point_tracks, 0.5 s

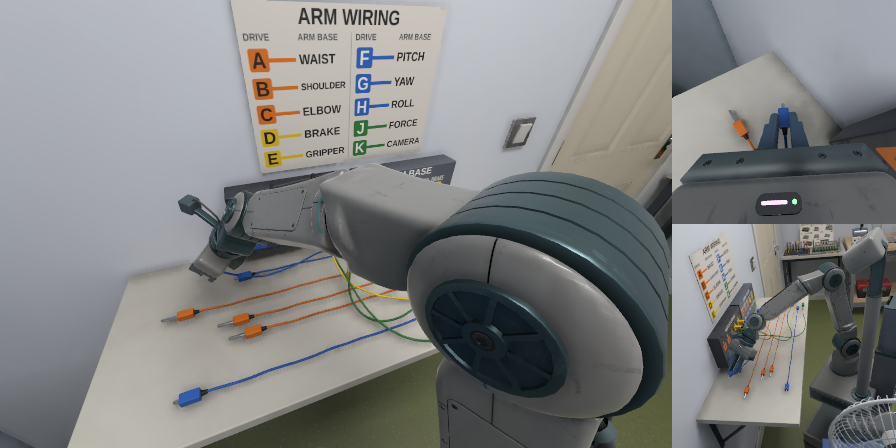R -275 85 547, -66 42 62, 22 -68 69, 15. Base. Head 6 36. Camera 464, 0 -81 -58
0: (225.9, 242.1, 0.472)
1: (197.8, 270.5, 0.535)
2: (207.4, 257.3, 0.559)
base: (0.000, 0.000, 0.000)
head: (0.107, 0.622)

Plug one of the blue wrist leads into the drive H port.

0: (278.1, 255.4, 0.414)
1: (255.3, 270.3, 0.508)
2: (263.7, 264.2, 0.519)
